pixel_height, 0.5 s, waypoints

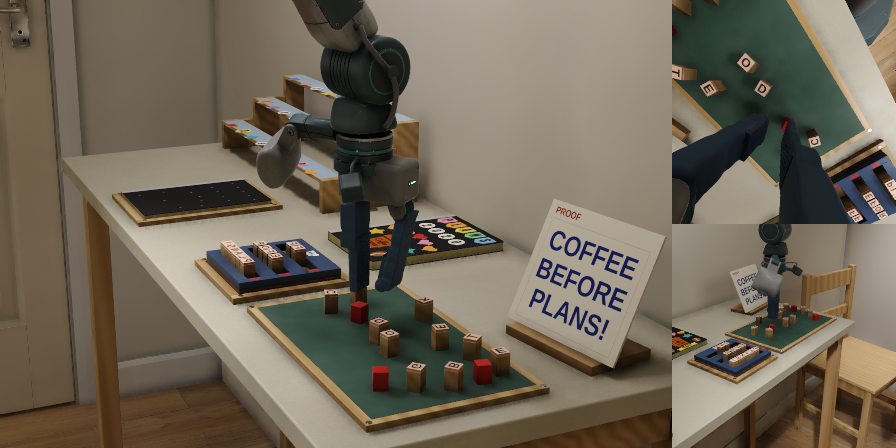R 33 447 1217, 0 100 1, -87 0 50, 21. Camera 502, 0 30 95, 100 0 0

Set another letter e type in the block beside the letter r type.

R422301050500423501500
